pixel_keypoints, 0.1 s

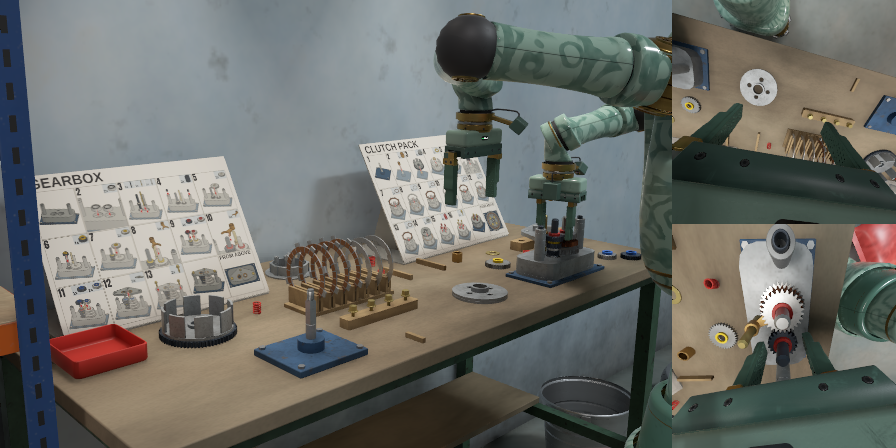R 472 18 1607, 0 98 20, 81 12 -57, 50. L 252 -55 1382, -1 97 22, -74 15 -66, 110. Base. Camera 466, 0 -98 -22

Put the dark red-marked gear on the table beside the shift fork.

R719429500710510493723513507 L636358500 B500500500
